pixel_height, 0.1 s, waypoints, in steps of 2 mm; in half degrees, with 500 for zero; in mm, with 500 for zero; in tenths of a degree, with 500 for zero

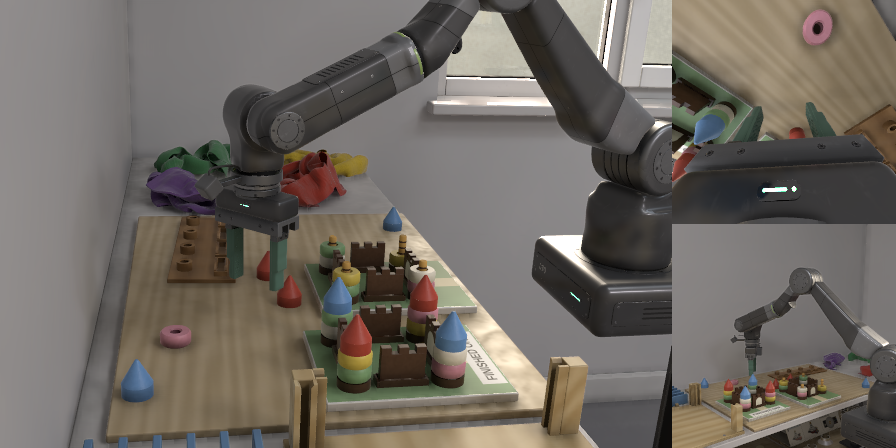R -92 422 1061, 1 100 0, -82 1 57, 62. Base. Camera 1339, 1 31 95, 100 -4 0

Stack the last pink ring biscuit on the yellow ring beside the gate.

R218285454500500501500 B500500500
